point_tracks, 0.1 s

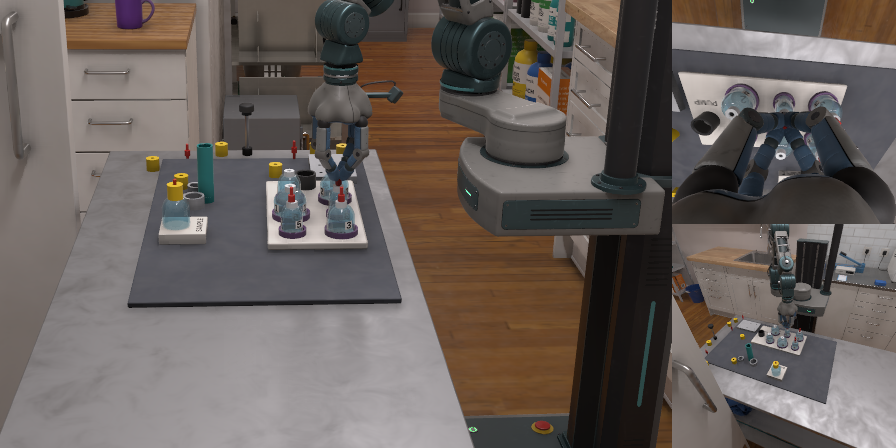R 5 -95 1906, -2 93 36, -59 28 -76, 1, tips 0 -9 157, 10 0 157, 0 11 157, -9 0 158. Camera 743, 2 -93 -38
0: (339.2, 102.7, 1.863)
1: (341.2, 167.5, 1.914)
2: (334.2, 170.3, 1.899)
3: (0.000, -0.009, 0.157)
4: (0.010, 0.000, 0.157)
5: (0.000, 0.011, 0.157)
6: (-0.009, 0.000, 0.158)

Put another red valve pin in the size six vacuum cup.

0: (339.2, 103.3, 1.864)
1: (341.0, 168.1, 1.914)
2: (334.3, 170.9, 1.899)
3: (0.000, -0.009, 0.156)
4: (0.009, 0.000, 0.157)
5: (0.000, 0.012, 0.157)
6: (-0.009, 0.000, 0.159)
